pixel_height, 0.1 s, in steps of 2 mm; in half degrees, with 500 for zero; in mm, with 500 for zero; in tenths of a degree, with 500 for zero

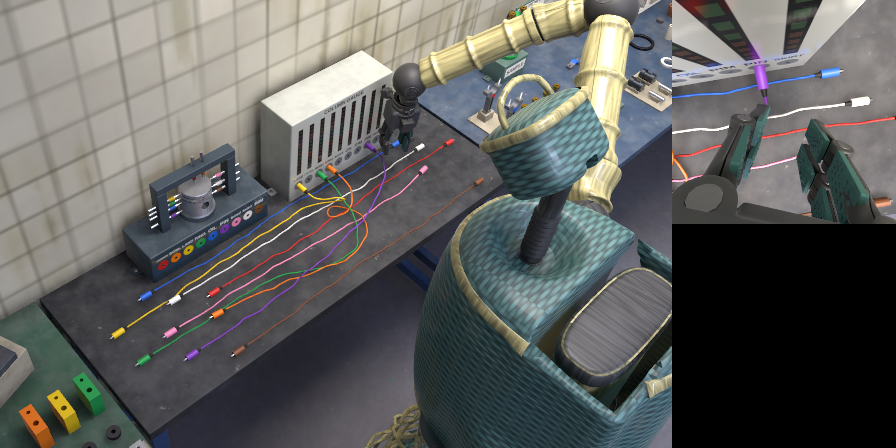R 254 1386 1549, -4 99 12, 96 0 29, 42. Base. Camera 2312, 5 74 67, 100 -7 0

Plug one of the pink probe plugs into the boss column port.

R401144462496537499500 B500500500
